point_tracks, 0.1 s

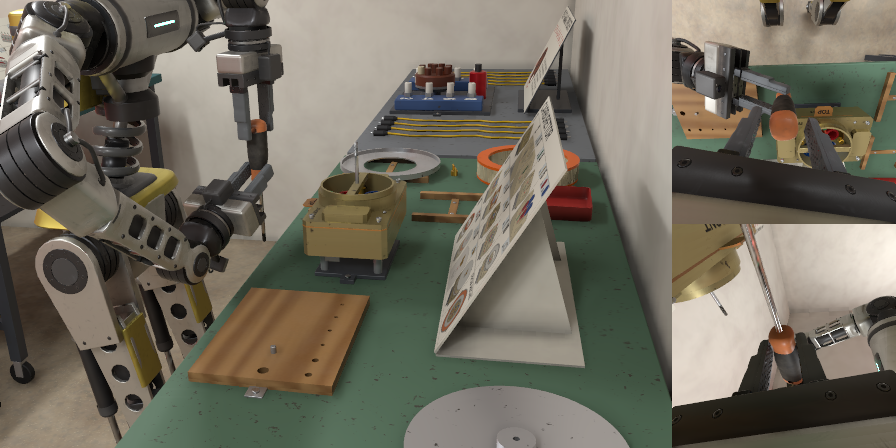R -126 -82 1193, 43 -64 64, -88 -13 46, 28. L -125 -150 1175, 4 93 36, 47 -34 82, 51. Base. Camera 529, -4 -93 -36
0: (215.1, 219.6, 1.116)
1: (268.1, 172.7, 1.182)
2: (242.8, 169.7, 1.204)
10: (248.7, 48.3, 1.131)
11: (267.1, 121.3, 1.204)
12: (241.8, 132.0, 1.146)
base: (0.000, 0.000, 0.000)

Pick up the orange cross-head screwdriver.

0: (215.1, 219.5, 1.117)
1: (264.8, 172.2, 1.185)
2: (246.0, 169.9, 1.201)
10: (249.7, 63.7, 1.139)
11: (267.9, 135.3, 1.212)
12: (242.9, 146.6, 1.154)
